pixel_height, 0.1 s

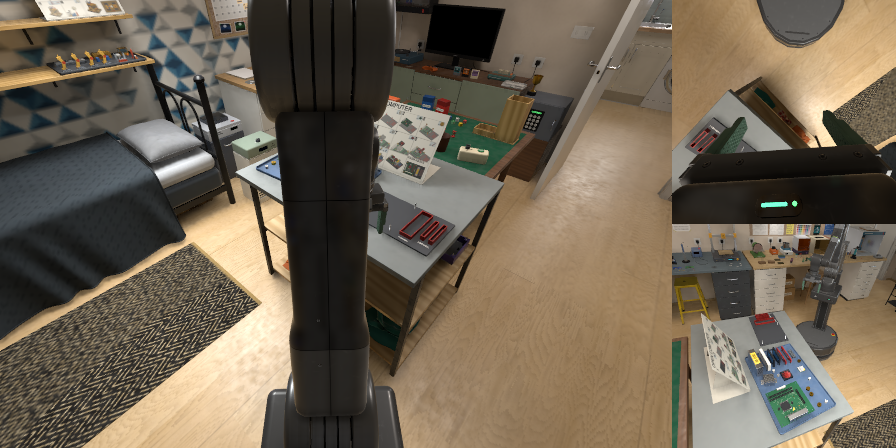R 49 500 553, 1 100 0, -98 1 -19, 110. Base. Camera 744, 0 65 76, 100 0 0

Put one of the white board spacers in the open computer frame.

R333225242500497501500 B500500500
